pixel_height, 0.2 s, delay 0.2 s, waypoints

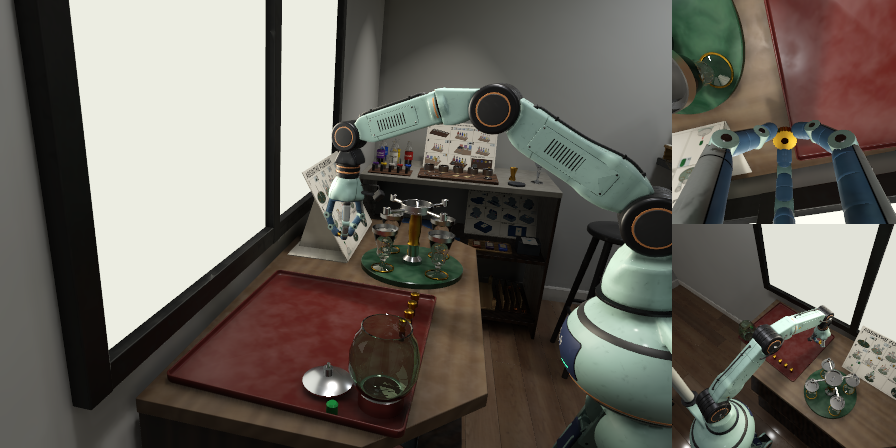R 39 410 1202, -1 100 0, -85 -1 -53, 21, tips 0 -17 146, 16 9 146, -17 10 146. Base. Camera 562, 1 31 95, 100 -4 0

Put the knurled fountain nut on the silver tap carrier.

R361208207500467499485t500512494i484493492m518488489 B500499500
